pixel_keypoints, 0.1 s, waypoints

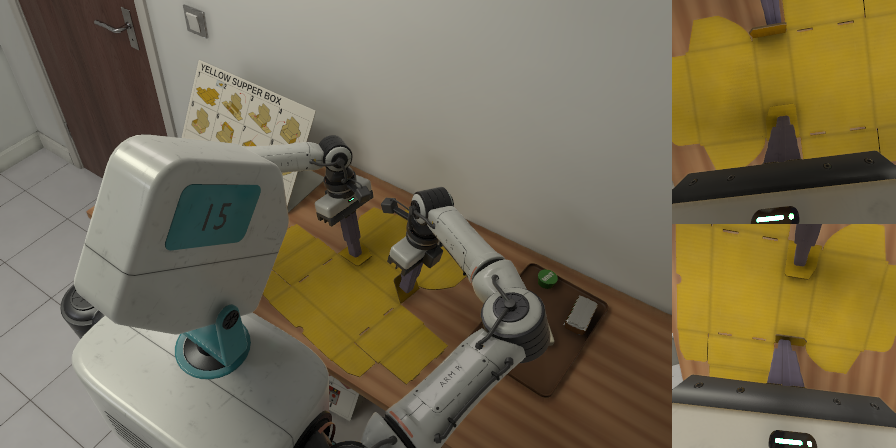R 151 130 1284, -8 63 77, 73 -49 48, 0. L 44 60 1392, 18 79 58, -72 51 -47, 0. Base. Camera 1064, 0 -69 -72

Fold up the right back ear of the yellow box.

R576548521557593525564585524 L510488512515553510521546510 B500500499
